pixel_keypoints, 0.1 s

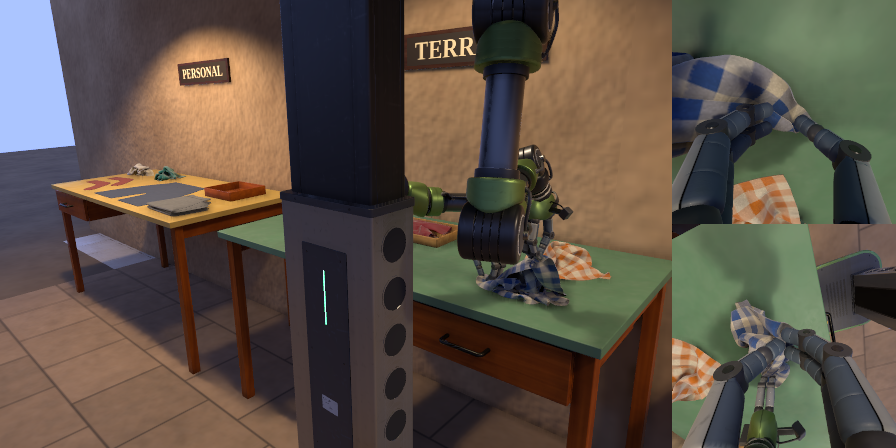R 488 69 1204, 4 96 26, -85 17 -49, 0, tips 0 -7 146, 12 6 147, -12 7 147. L 438 147 1444, 4 96 26, -44 -21 87, 23, tips 0 20 146, 12 -20 146, -12 -20 147. Base. Camera 1355, -4 -96 -26

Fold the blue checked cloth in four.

R702469500t500522488i500484492m500483491 L651517497645572495654578500t500495500i500505500m500505500 B500500500
